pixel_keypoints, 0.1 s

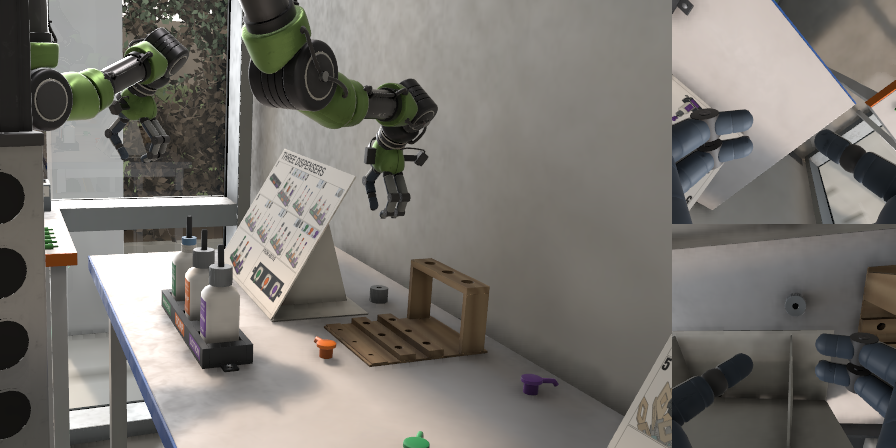R 89 -19 1535, -8 96 26, 41 27 -87, 46, tips 0 -32 130, 12 31 131, -12 31 131. L -416 -131 1624, -5 98 20, -90 -13 41, 45, tips 0 32 130, 12 -31 131, -12 -31 131. Base. Camera 464, 5 -98 -20

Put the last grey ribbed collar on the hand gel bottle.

R553413496539491502551509502t500499500i500500500m500500500 L301318500290403499312407501t500500500i500500499m500500499 B500500500
